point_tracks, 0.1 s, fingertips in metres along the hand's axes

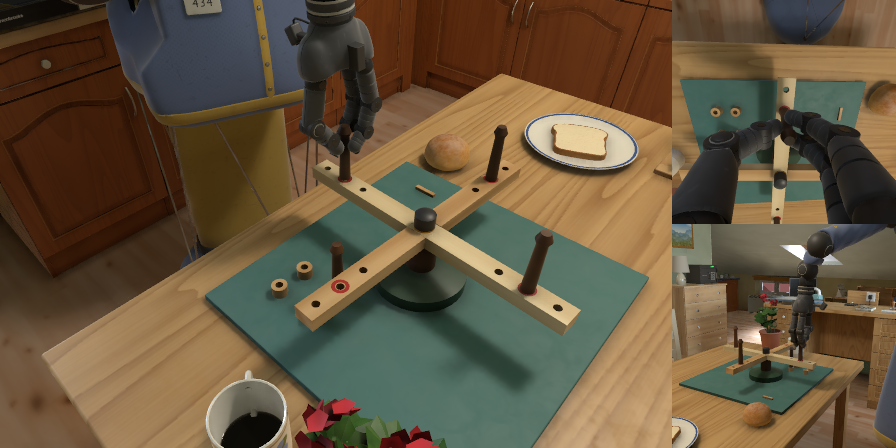R 9 -124 743, 8 74 67, 73 -50 47, 0, tips 0 -13 176, 15 10 178, -15 10 178. Camera 577, -2 -76 -65
0: (334.3, 60.2, 0.663)
1: (336.0, 141.5, 0.738)
2: (346.1, 135.6, 0.747)
3 thumb: (0.000, -0.013, 0.176)
4 index: (0.015, 0.010, 0.178)
5 middle: (-0.015, 0.010, 0.178)

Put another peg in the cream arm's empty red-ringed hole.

0: (335.2, 63.6, 0.668)
1: (336.4, 144.2, 0.742)
2: (346.3, 138.5, 0.752)
3 thumb: (0.000, -0.010, 0.175)
4 index: (0.015, 0.007, 0.176)
5 middle: (-0.015, 0.008, 0.177)
